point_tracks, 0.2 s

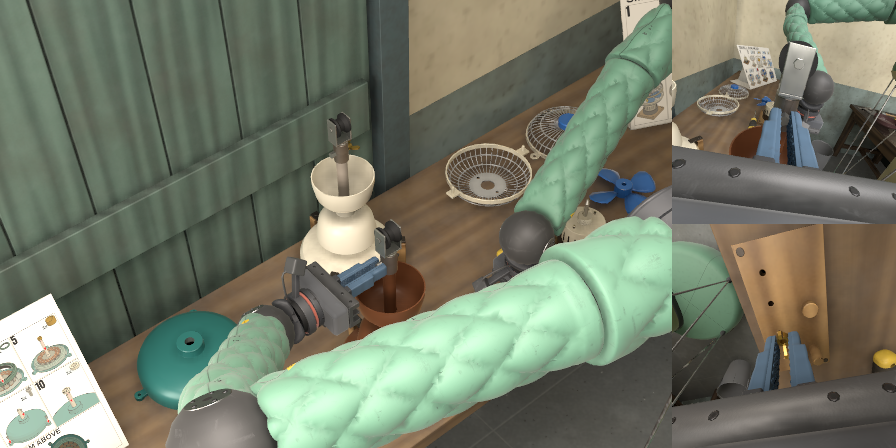R 333 155 1755, 12 64 76, -62 -55 56, 12. L 61 70 1543, 80 -45 40, 60 54 -59, 9. Camera 1440, -6 -71 -70
0: (524.3, 269.5, 1.663)
1: (529.1, 315.5, 1.746)
2: (516.1, 304.8, 1.763)
10: (312.3, 304.9, 1.495)
11: (380.0, 272.8, 1.534)
12: (368.5, 262.5, 1.551)

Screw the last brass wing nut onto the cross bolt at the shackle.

0: (522.2, 250.0, 1.641)
1: (509.3, 301.7, 1.718)
2: (500.8, 294.6, 1.728)
10: (312.6, 304.9, 1.495)
11: (378.5, 271.1, 1.537)
12: (370.5, 263.9, 1.548)
